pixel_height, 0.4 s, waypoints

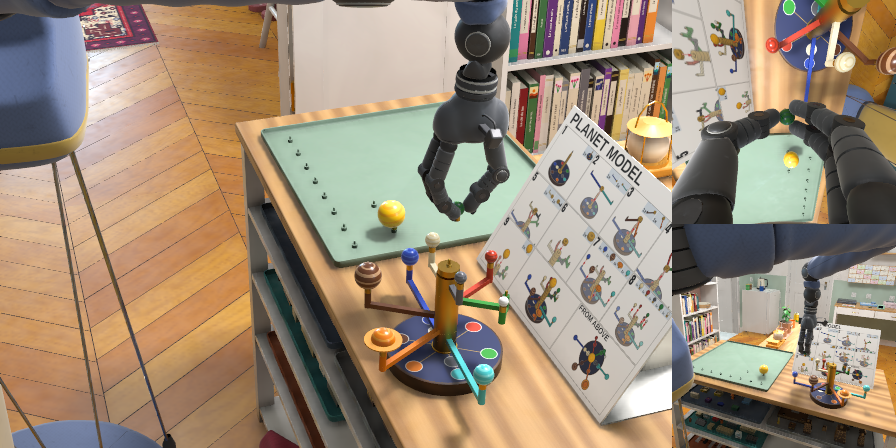R 181 869 1443, -6 100 -3, -97 -7 -25, 10, tips 0 -16 176, 15 16 178, -15 18 178. Base. Camera 1047, 0 53 85, 100 1 0

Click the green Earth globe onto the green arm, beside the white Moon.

R493240186499557503490t500508497i500494498m500494498 B500500500
